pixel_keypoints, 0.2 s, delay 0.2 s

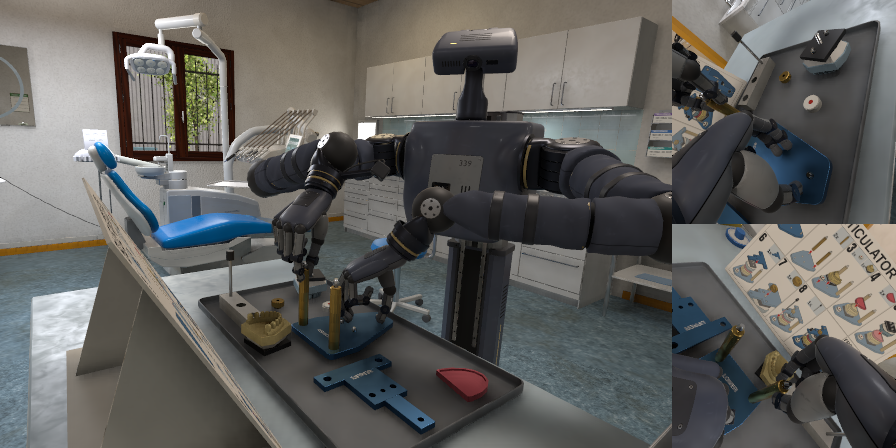R -51 78 688, -3 98 20, -57 15 -81, 2, tips 13 37 124, 18 62 126, 7 45 70, -10 42 62, -22 41 56. L 51 159 723, -3 98 20, 98 7 -16, 40, tips 15 -20 124, 24 -74 125, 6 -74 125, -9 -40 66, -22 -39 59. Camera 330, 3 -98 -20

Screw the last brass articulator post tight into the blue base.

R469463500473566503463571497t504495499i497504499m500500499r500500499l500500500 L531544503542644504512639502t501498500i500499500m501499500r500500500l500500500
